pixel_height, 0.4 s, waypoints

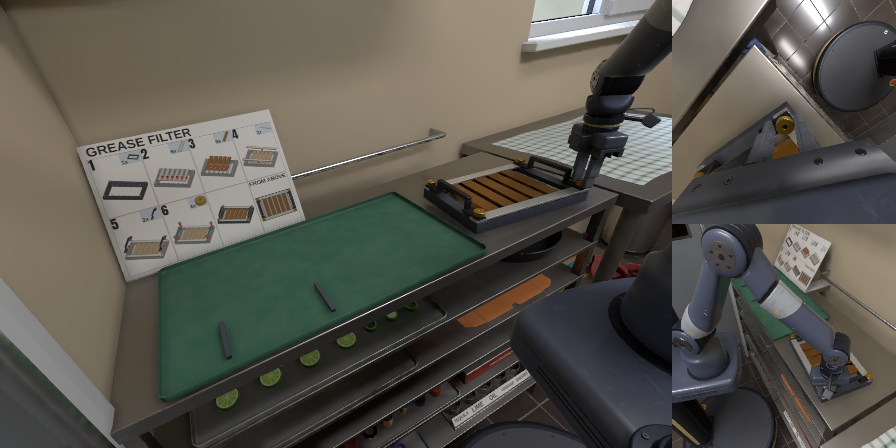R 555 362 695, 0 100 0, -2 0 -100, 29. Base. Camera 417, -5 52 85, 99 10 0

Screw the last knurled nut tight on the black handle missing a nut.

R582178056500397500500 B500500500
